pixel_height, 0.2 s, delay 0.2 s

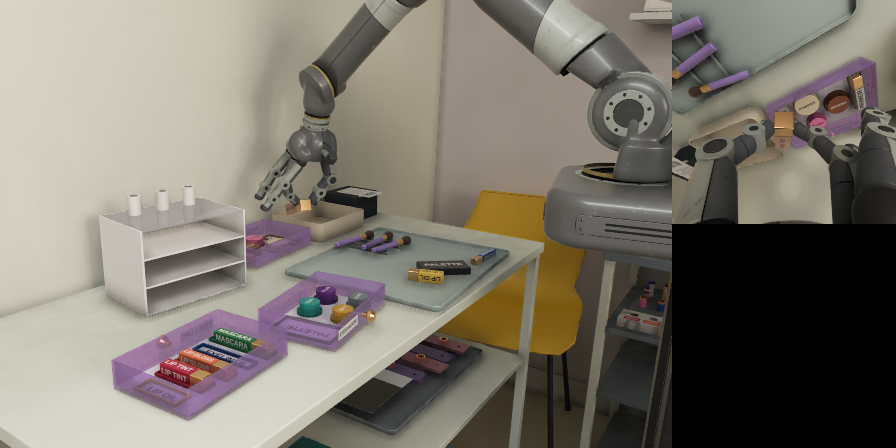R -69 324 1422, -15 96 22, -89 -3 -45, 22, tips 0 -24 175, 30 107 171, 0 21 177, -30 100 175. Base. Camera 460, 0 26 96, 100 -1 0

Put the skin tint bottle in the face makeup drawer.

R292187147495444497485t500513496i500500500m500479492r500500500 B500500500
